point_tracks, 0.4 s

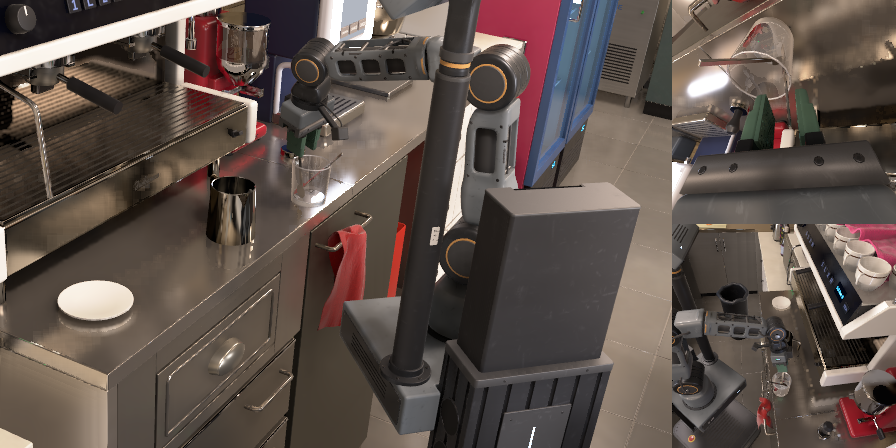R -66 -156 1842, -15 73 66, -66 42 -62, 26. Camera 1823, 10 -89 -44
0: (309.2, 92.1, 1.762)
1: (309.0, 138.5, 1.856)
2: (292.8, 147.3, 1.828)

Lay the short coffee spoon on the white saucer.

0: (306.4, 80.7, 1.745)
1: (306.6, 128.6, 1.838)
2: (290.5, 137.4, 1.809)
